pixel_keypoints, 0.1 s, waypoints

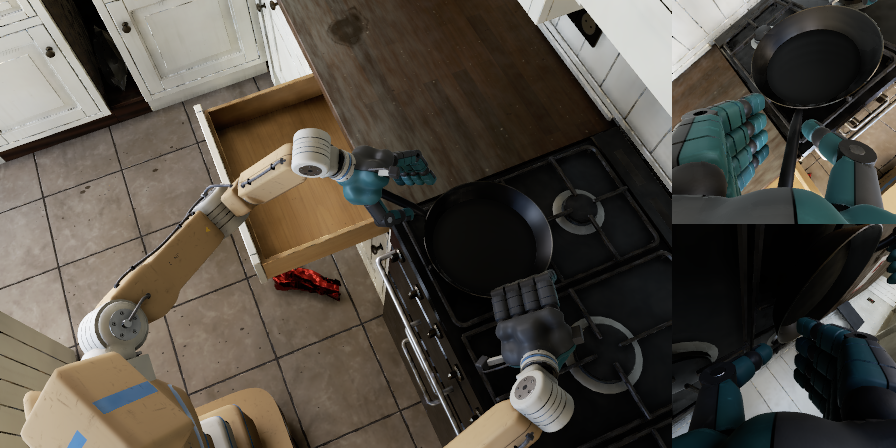R 385 143 1158, 23 -51 83, -53 -78 -33, 33, tips 0 -31 180, 43 28 183, 14 28 183, -14 28 183, -43 28 183. L 154 -62 1274, 75 26 61, -23 96 -14, 52, tips 0 41 180, 43 -37 183, 14 -37 183, -14 -37 183, -43 -37 183. Camera 2164, -4 -42 -90

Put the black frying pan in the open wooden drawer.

R704647530707605528695572527t500500500i500501500m500501500r500501500l500501500 L536438526572484525578443524t500500500i500507500m500507500r500507500l500507500
